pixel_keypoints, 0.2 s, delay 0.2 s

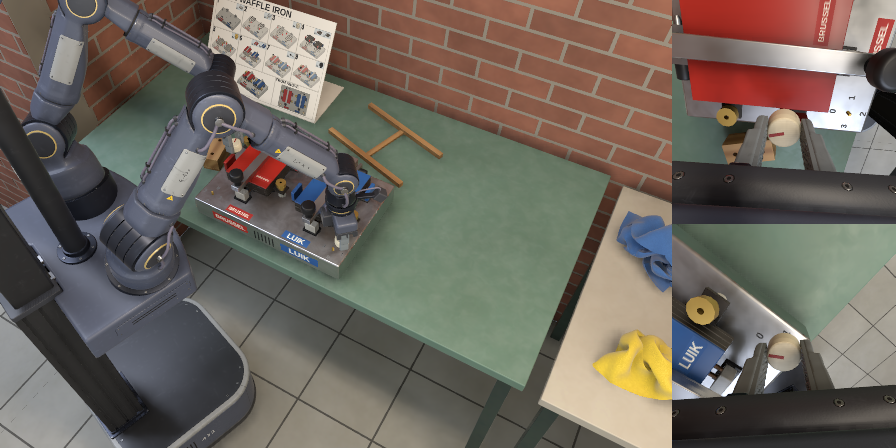R 14 34 1425, 2 61 79, 23 77 -60, 32. L -261 -208 1564, 2 61 79, -49 70 -52, 32. Base. Camera 2096, -1 -61 -79

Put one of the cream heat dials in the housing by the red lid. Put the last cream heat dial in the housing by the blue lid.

R498463496500507490498517503 L367368475373423482379417470 B500500500
